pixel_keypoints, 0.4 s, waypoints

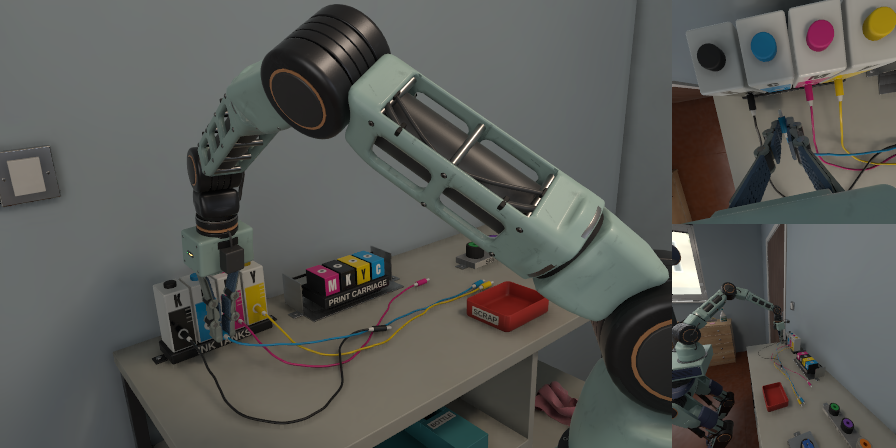R -191 172 905, -5 91 42, 75 -24 62, 10. Base. Camera 496, -6 -95 -30

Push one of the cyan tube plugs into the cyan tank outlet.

R379559513377653519388648510 B499500500
